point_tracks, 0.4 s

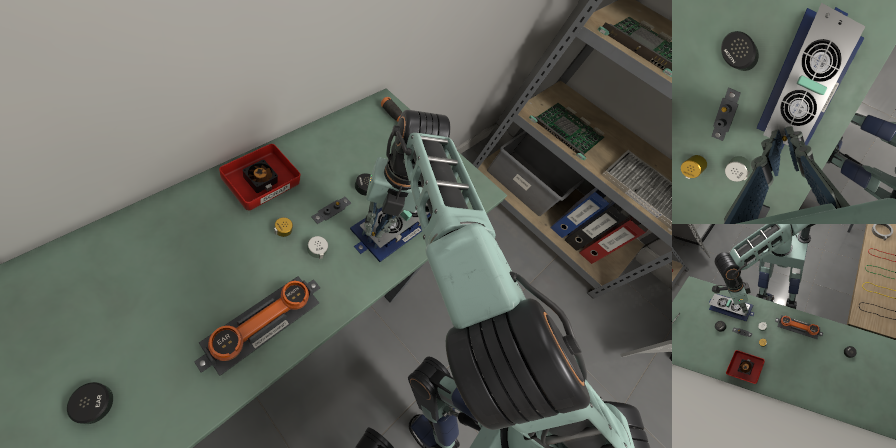R 86 8 803, -16 51 84, 97 25 3, 13. Base. Camera 722, 15 -52 -84
0: (390.7, 194.4, 0.702)
1: (367.4, 224.8, 0.802)
2: (382.4, 228.6, 0.803)
base: (0.000, 0.000, 0.000)

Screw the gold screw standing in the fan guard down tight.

0: (390.8, 194.3, 0.699)
1: (367.1, 224.7, 0.799)
2: (382.8, 228.8, 0.800)
